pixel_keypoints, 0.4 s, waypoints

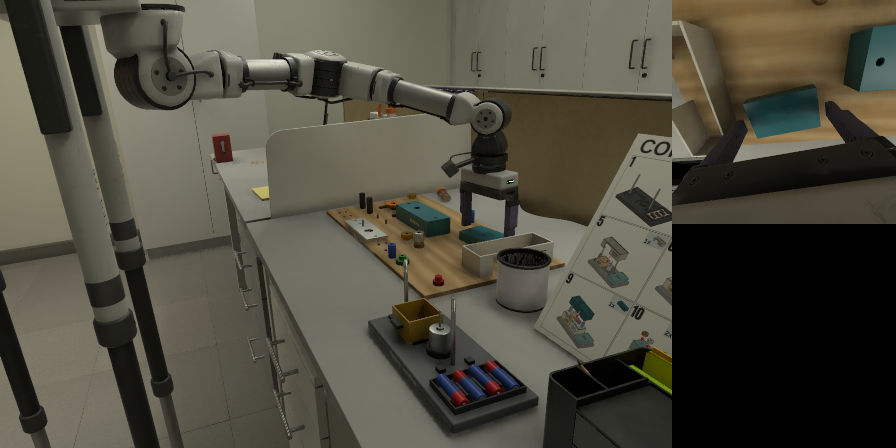R 309 7 960, 7 95 32, -45 -25 85, 110. Base. Camera 382, -7 -94 -32

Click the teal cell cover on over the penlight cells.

R651428504673525504627500504 B500500500
